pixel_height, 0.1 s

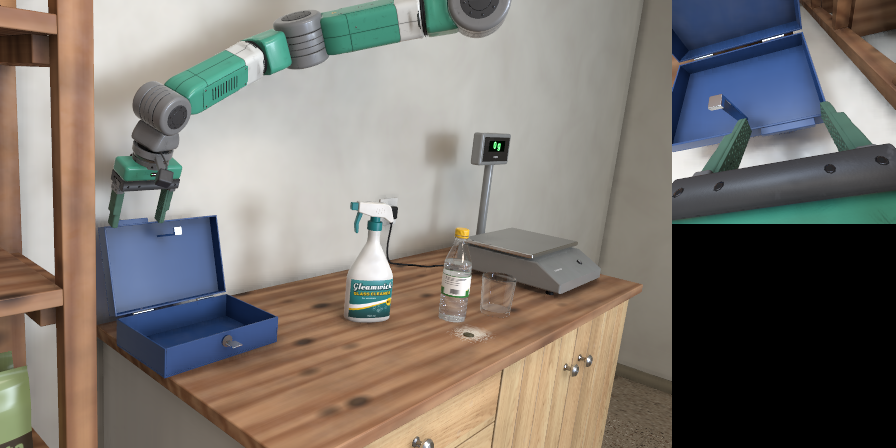R -357 235 1067, -27 93 25, -68 0 -73, 83. Base. Camera 470, 2 20 98, 100 -7 0

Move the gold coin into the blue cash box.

R140208252500501500496 B500500500
